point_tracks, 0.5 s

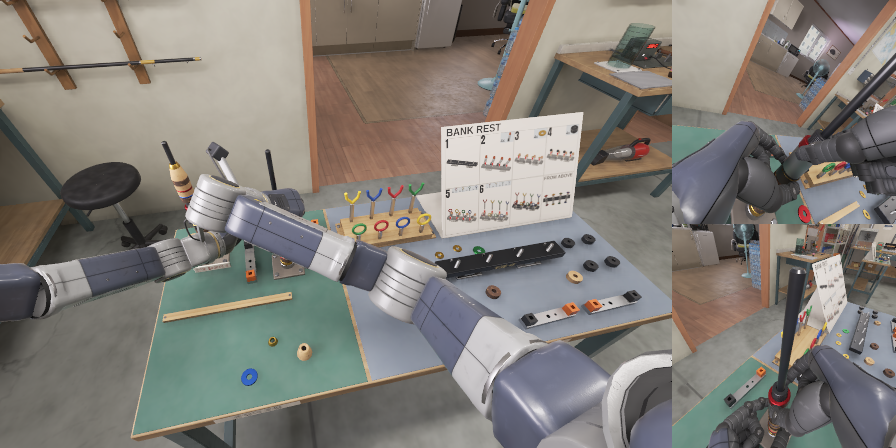R -123 -20 668, -23 29 93, 89 -32 32, 14, tips 14 27 124, 15 67 126, 7 45 63, -10 41 57, -21 41 51. L -131 18 712, 92 20 34, 11 70 -70, 14, tips 15 -26 125, 15 -65 126, 6 -45 63, -10 -43 56, -22 -42 50. Base. Head -12 45. Camera 647, 0 -70 -71
0: (282.5, 193.0, 0.557)
1: (271.0, 216.3, 0.663)
2: (285.8, 211.4, 0.674)
3: (0.014, 0.027, 0.124)
4: (0.015, 0.067, 0.126)
5: (0.007, 0.045, 0.063)
6: (-0.010, 0.041, 0.057)
7: (-0.021, 0.041, 0.051)
10: (224.9, 220.6, 0.671)
11: (278.6, 236.3, 0.700)
12: (278.9, 225.6, 0.724)
13: (0.015, -0.026, 0.125)
14: (0.015, -0.065, 0.126)
15: (0.006, -0.045, 0.063)
16: (-0.010, -0.043, 0.056)
17: (-0.022, -0.042, 0.050)
base: (0.000, 0.000, 0.000)
head: (-0.208, 0.787)

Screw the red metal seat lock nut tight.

0: (290.1, 188.3, 0.564)
1: (270.8, 217.3, 0.659)
2: (285.4, 208.9, 0.678)
3: (0.014, 0.023, 0.125)
4: (0.015, 0.071, 0.126)
7: (-0.022, 0.041, 0.052)
10: (224.6, 221.0, 0.671)
11: (278.3, 234.3, 0.705)
12: (278.5, 228.1, 0.719)
13: (0.017, -0.040, 0.122)
14: (0.018, -0.048, 0.121)
16: (-0.010, -0.043, 0.055)
